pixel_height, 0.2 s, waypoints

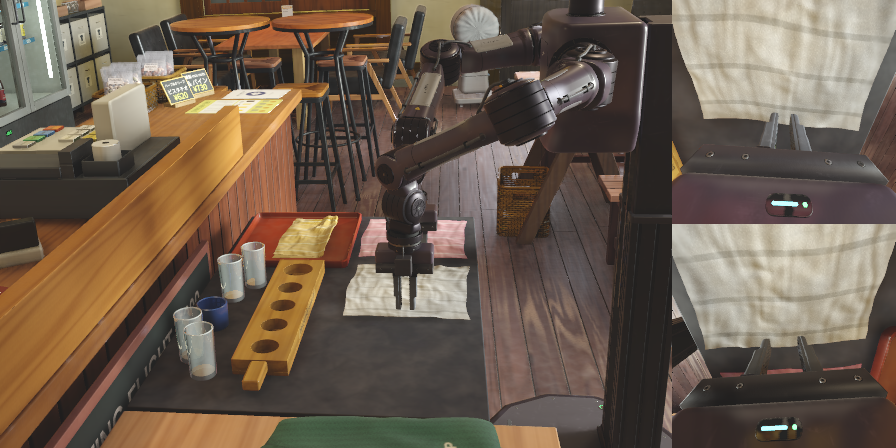R 139 715 1658, 0 100 0, -99 0 15, 38. L 106 716 1435, 0 100 0, 99 0 -16, 16. Base. Camera 744, -2 35 94, 100 5 0

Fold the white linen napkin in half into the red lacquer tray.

R411261018500500500500 L404306017500499500522
